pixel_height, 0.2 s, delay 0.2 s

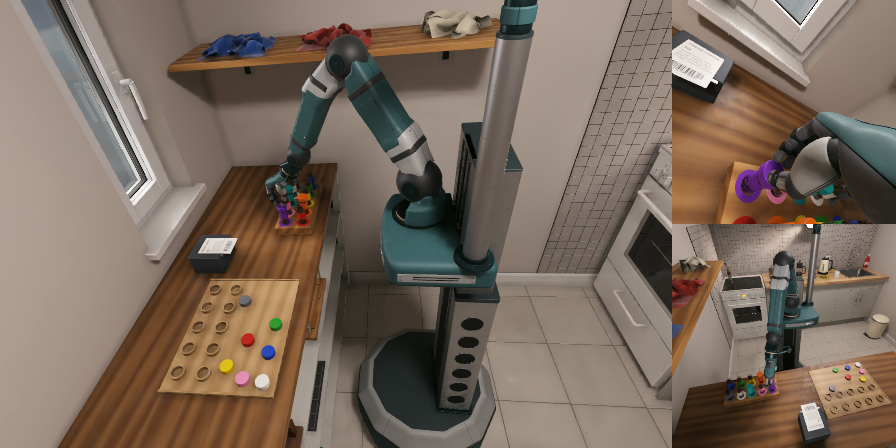R -272 737 1066, 0 100 0, -84 0 54, 13, tips 16 35 123, 21 62 125, 4 64 125. Base. Camera 870, -6 62 78, 100 10 0

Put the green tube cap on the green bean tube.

R277211144500486500530t499483501i500513500m500512500 B500500500
